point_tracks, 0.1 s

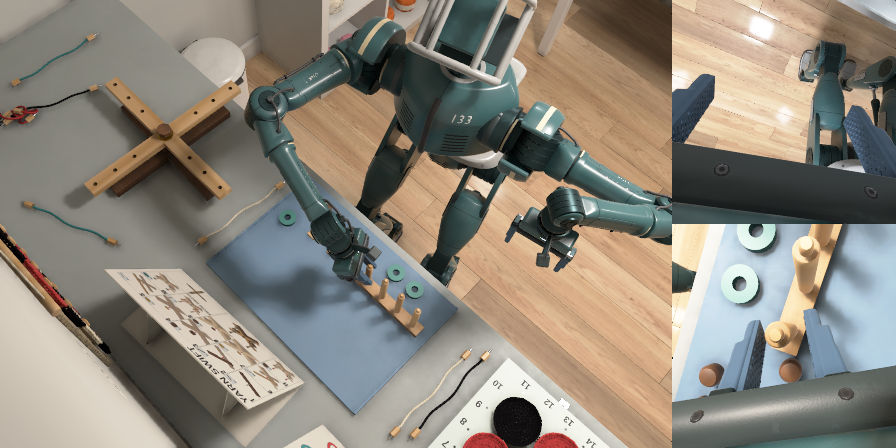R 78 116 1607, 46 51 73, -26 86 -44, 34. L 432 60 1483, -3 44 90, -82 -52 23, 110. Base. Camera 2370, 3 -45 -89
0: (345.2, 247.5, 1.519)
1: (370.4, 261.9, 1.619)
2: (365.1, 282.1, 1.595)
10: (549.9, 226.5, 1.375)
11: (506.7, 234.7, 1.498)
12: (559.5, 266.3, 1.468)
base: (0.000, 0.000, 0.000)

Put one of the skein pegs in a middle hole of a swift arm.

0: (347.2, 249.8, 1.527)
1: (372.1, 264.1, 1.627)
2: (366.8, 284.2, 1.603)
